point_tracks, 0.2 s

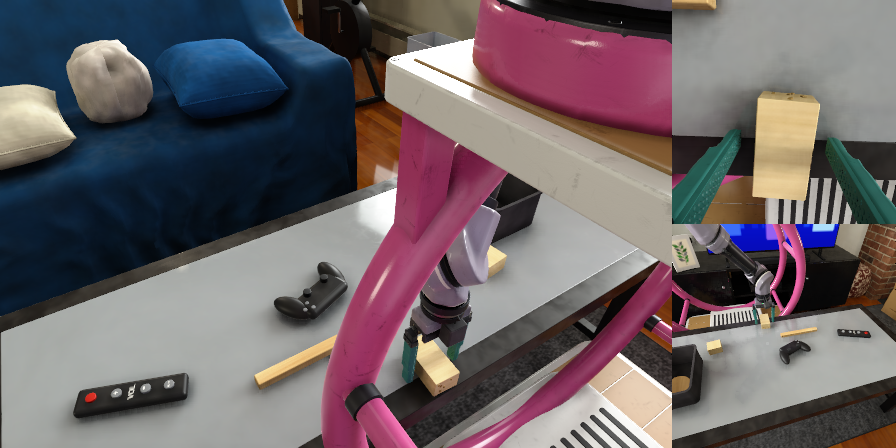R 156 229 742, 1 78 62, 89 -29 35, 80. Camera 662, -1 -78 -62
0: (439.5, 314.2, 0.667)
1: (404.5, 374.6, 0.724)
2: (454.0, 350.2, 0.760)

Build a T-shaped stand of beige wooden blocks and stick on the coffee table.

0: (439.9, 314.3, 0.667)
1: (415.2, 369.6, 0.731)
2: (444.8, 355.0, 0.753)
